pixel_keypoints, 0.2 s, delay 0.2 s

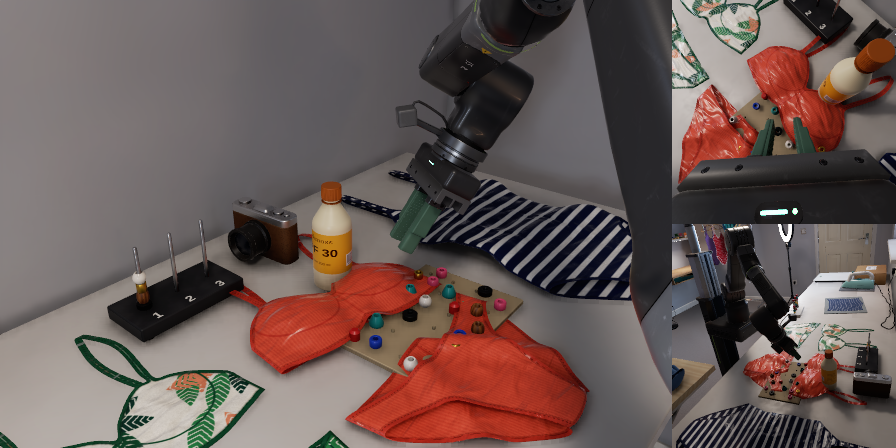R 93 18 855, -48 83 29, -23 -43 87, 26. Base. Camera 526, -1 -90 -45

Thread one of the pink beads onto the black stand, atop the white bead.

R688424512647547512633524511 B500500500
